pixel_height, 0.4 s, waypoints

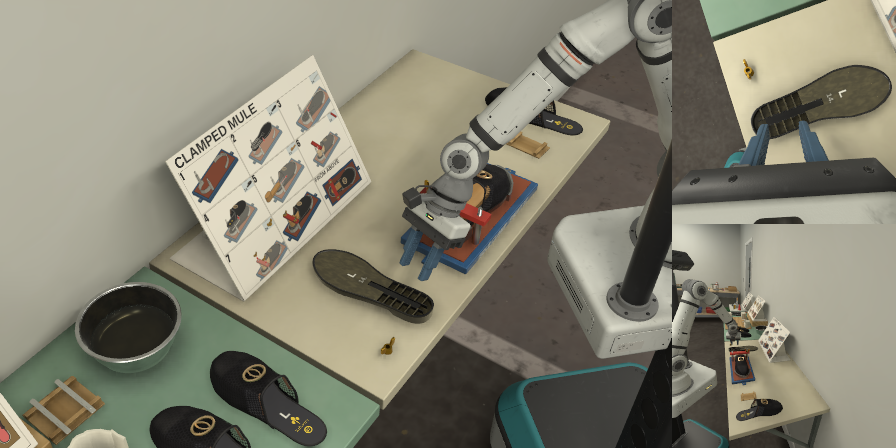R 140 1071 1034, -33 90 -27, -63 0 78, 38. Base. Camera 1156, 0 68 73, 100 0 0

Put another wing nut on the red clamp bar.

R393328045478478522500
